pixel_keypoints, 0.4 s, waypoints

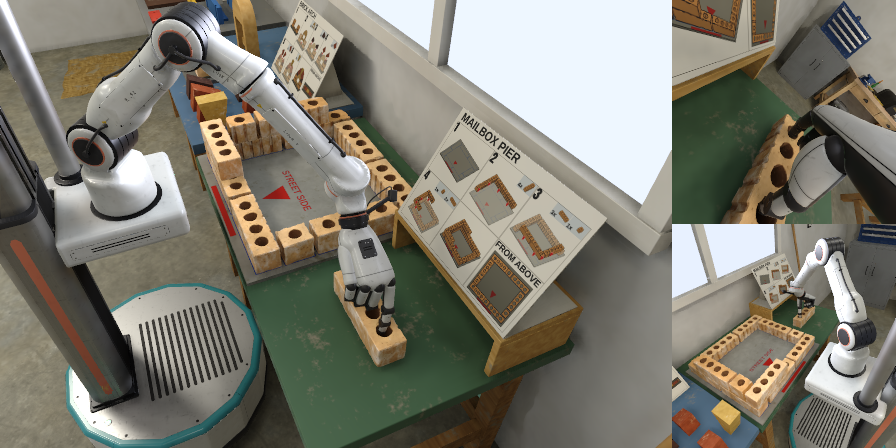R 74 181 1127, -8 76 64, 40 62 -68, 81, tips 21 -2 177, 21 136 178, 9 64 89, -15 60 80, -31 59 72. Base. Camera 961, -1 -74 -67

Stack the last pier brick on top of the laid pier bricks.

R539552486524589483540629492t501528501i501471502m500500500r500501499l501500500 B500500500
